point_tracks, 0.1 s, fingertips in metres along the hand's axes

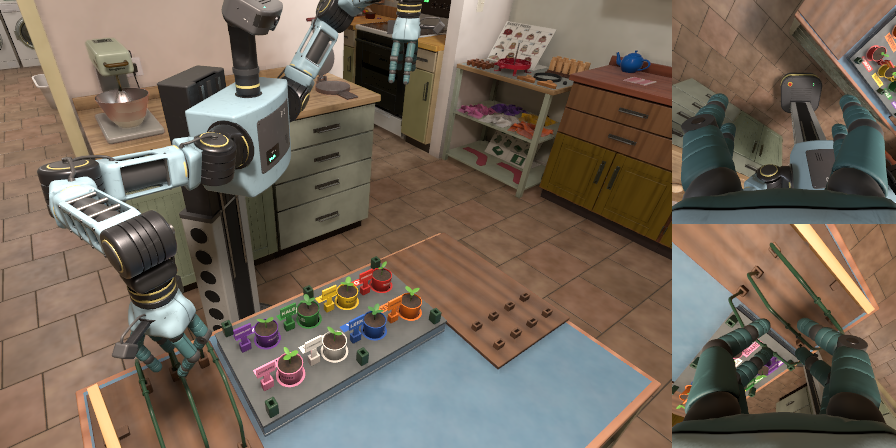R -249 206 638, -2 82 57, -98 -12 14, 27, tips 19 -22 131, 19 21 131, -19 21 131, -19 -21 131. L 178 -406 1102, -1 82 57, -28 54 -79, 112, tips 19 66 131, 19 -66 131, -19 -66 131, -19 66 131. Base. Camera 753, 1 -82 -57
0: (156.7, 300.5, 0.570)
1: (188.2, 358.5, 0.635)
2: (160.1, 353.6, 0.642)
3 thumb: (0.019, -0.022, 0.131)
4 index: (0.019, 0.021, 0.131)
5 middle: (-0.019, 0.021, 0.131)
6 ring: (-0.019, -0.021, 0.131)
10: (406.7, 21.4, 1.034)
11: (398.0, 77.5, 1.050)
12: (405.3, 65.0, 1.154)
13 thumb: (0.019, 0.066, 0.131)
14 index: (0.019, -0.066, 0.131)
15 middle: (-0.019, -0.066, 0.131)
16 ring: (-0.019, 0.066, 0.131)
base: (0.000, 0.000, 0.000)

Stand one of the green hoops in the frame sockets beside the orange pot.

0: (166.5, 295.6, 0.583)
1: (197.7, 350.1, 0.652)
2: (167.4, 350.6, 0.650)
4 index: (0.019, 0.023, 0.131)
5 middle: (-0.019, 0.022, 0.131)
6 ring: (-0.019, -0.022, 0.130)
10: (406.7, 21.5, 1.034)
11: (398.0, 77.5, 1.049)
12: (405.3, 65.0, 1.154)
